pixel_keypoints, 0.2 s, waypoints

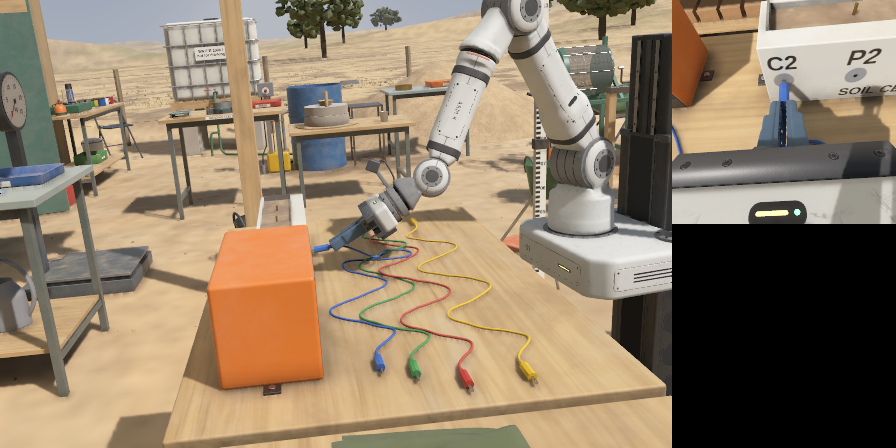R 1 37 1224, -82 56 7, -10 -27 96, 5. Camera 431, -8 -96 -27

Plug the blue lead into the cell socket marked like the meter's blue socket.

R545477499495529501494526497
